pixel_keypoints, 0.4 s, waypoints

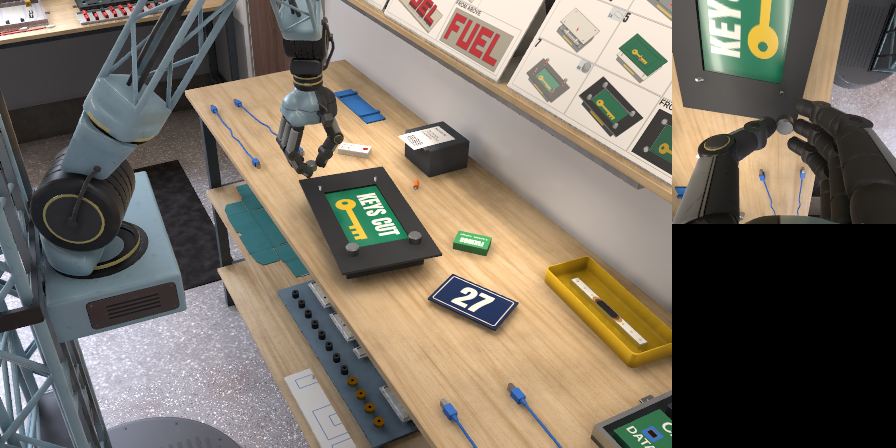R -54 -139 1524, 2 82 58, -92 24 -31, 21, tips 0 -22 175, 30 19 177, 0 22 178, -30 17 177. Camera 869, -2 -82 -57

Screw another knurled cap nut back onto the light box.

R478337487485410487475415488t500505498i500501500m500493498r500500500
